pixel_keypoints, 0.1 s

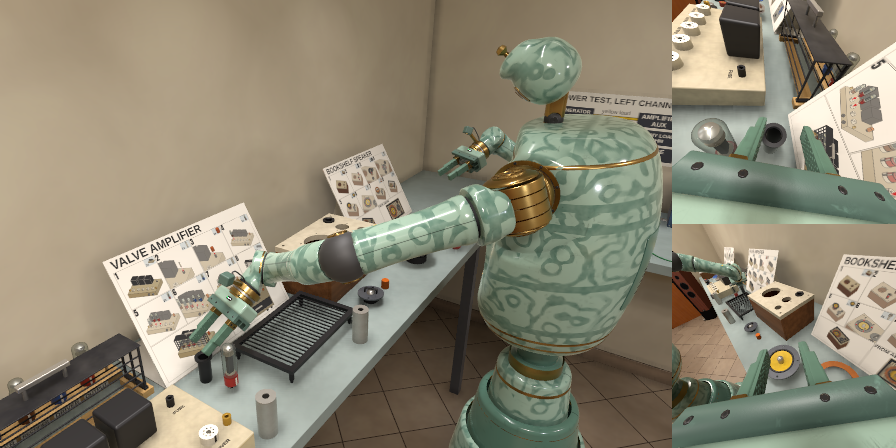R 360 -163 1558, -81 55 -19, -44 -37 82, 40. L -287 255 1031, -62 74 -27, -66 -31 68, 48. Base. Camera 735, 0 -92 -40

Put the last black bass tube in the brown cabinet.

R636395500 L405616498360670498375692498
